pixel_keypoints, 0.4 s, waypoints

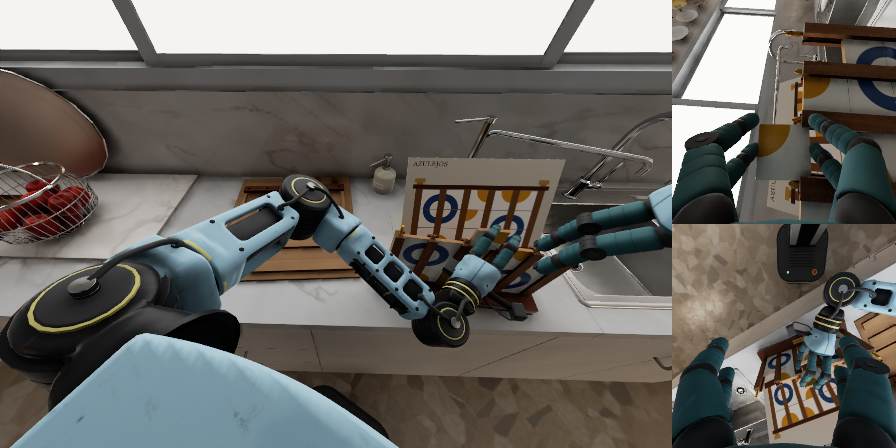R 306 60 246, 0 66 75, -85 -39 34, 112, tips 19 -66 131, 19 66 131, -19 66 131, -19 -66 131. L 328 46 464, 73 -54 42, 6 67 74, 51, tips 18 33 131, 19 -34 131, -19 -35 131, -19 35 131. Base. Head 32 49. Camera 1532, 0 -66 -75

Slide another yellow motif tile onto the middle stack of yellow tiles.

R899458499859629499708542499i500500500m500500500 L629592514648552523666520515i500500500m500525494r500471492 B500500500
